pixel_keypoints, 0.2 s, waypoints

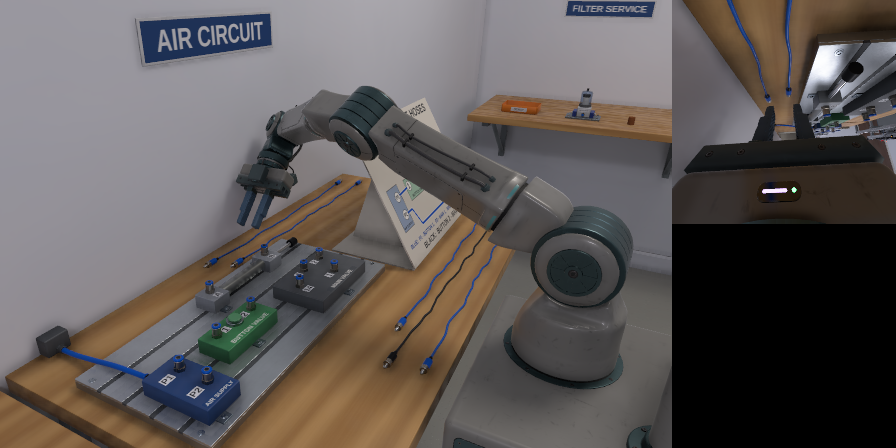R -183 -6 1099, -31 91 -28, 90 19 -39, 26. Base. Camera 516, 0 -91 -41

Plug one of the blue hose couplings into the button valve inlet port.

R428433490401505488417511490 B500500500
